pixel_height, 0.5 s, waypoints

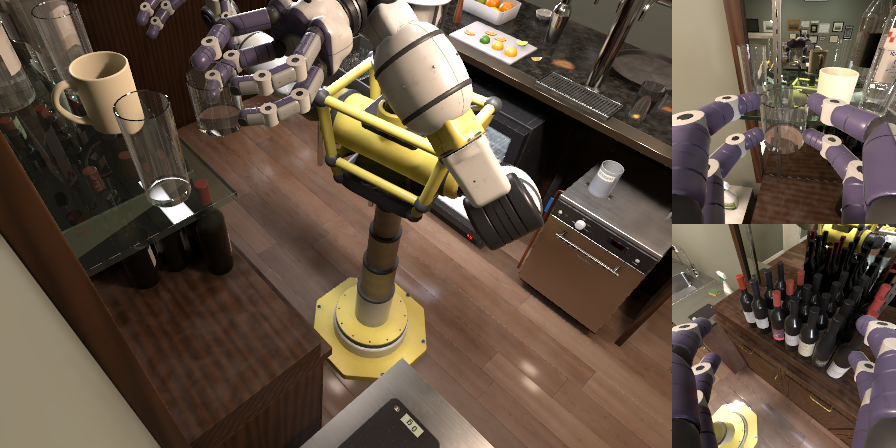R -374 623 1243, -17 50 -85, -98 2 21, 202, tips 29 -117 235, 29 116 235, -29 116 235, -29 -116 235. L -150 408 637, -67 13 -73, -74 0 68, 65, tips 29 45 234, 29 -45 235, -29 -43 234, -29 43 234. Camera 1059, 2 75 67, 100 -3 0

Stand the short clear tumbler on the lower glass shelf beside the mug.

R187029435500500500500 L224082660499502502485t500489497i500516496m500515497r500486497
